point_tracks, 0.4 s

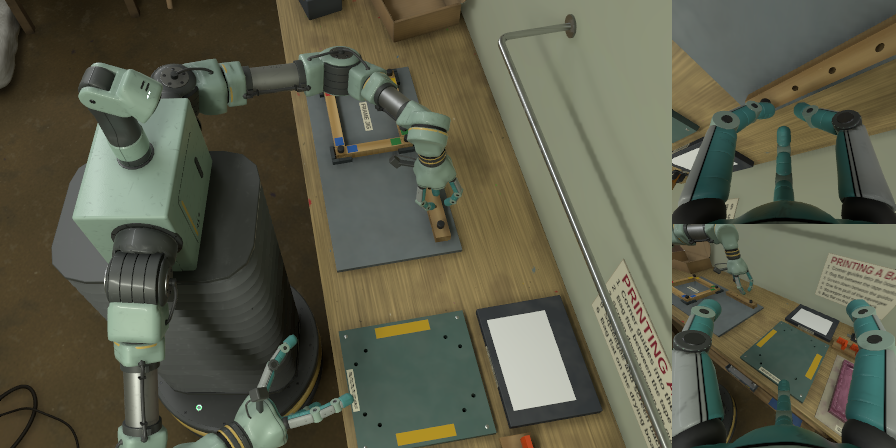R -34 269 1080, 76 -43 49, 54 84 -9, 142, tips 0 -82 147, 71 41 147, -71 41 147. L 237 -58 1485, 21 56 80, -15 -79 59, 27, tips 0 22 146, 18 -10 147, -18 -11 147. Base. Camera 1347, -6 -51 -86
0: (256.9, 424.5, 1.021)
1: (289.4, 341.7, 1.088)
2: (341.0, 424.5, 1.073)
3: (0.000, -0.082, 0.147)
4: (0.071, 0.041, 0.147)
5: (-0.071, 0.041, 0.147)
10: (432.8, 165.2, 1.389)
11: (434.8, 190.3, 1.499)
12: (439.7, 205.8, 1.471)
13: (0.000, 0.022, 0.146)
14: (0.018, -0.010, 0.147)
15: (-0.018, -0.011, 0.147)
base: (0.000, 0.000, 0.000)

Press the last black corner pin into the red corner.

0: (256.5, 424.5, 1.021)
1: (289.0, 341.7, 1.088)
2: (340.6, 424.4, 1.072)
10: (445.1, 187.1, 1.379)
11: (438.4, 207.7, 1.493)
12: (443.3, 224.5, 1.470)
13: (0.000, 0.021, 0.147)
